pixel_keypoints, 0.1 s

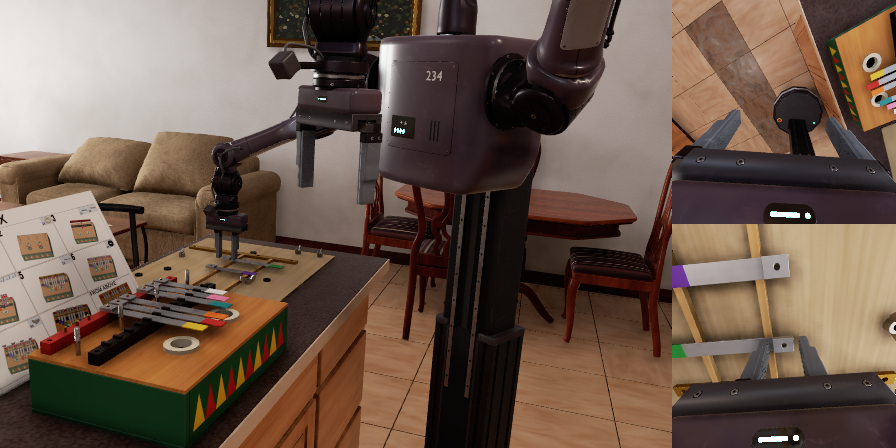R -312 86 1760, -5 97 24, -95 -12 29, 38. L -3 -48 776, -5 97 24, -63 -21 75, 110. Base. Camera 548, 5 -97 -24

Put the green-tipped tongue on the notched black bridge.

R391483500394543503388543497 L502296500467429500531455500 B500500500
